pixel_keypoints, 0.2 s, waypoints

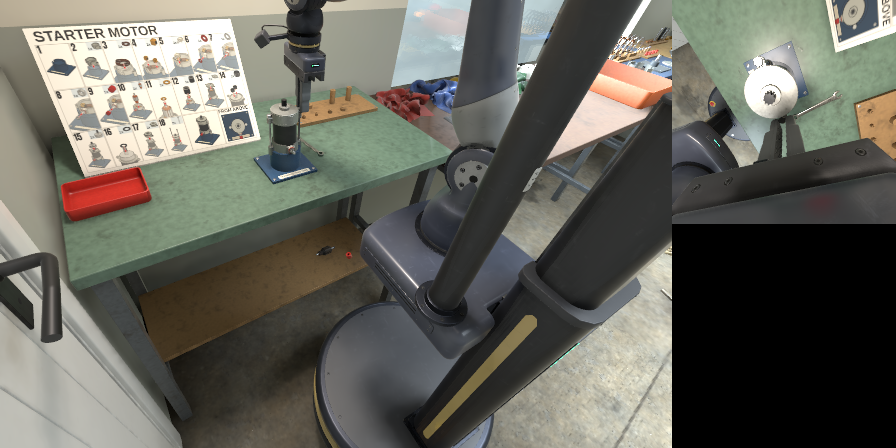R -77 -275 784, -9 72 68, -47 -64 61, 9. Base. Camera 1353, 9 -72 -69

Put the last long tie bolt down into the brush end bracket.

R467239498466325499465320497 B500500500
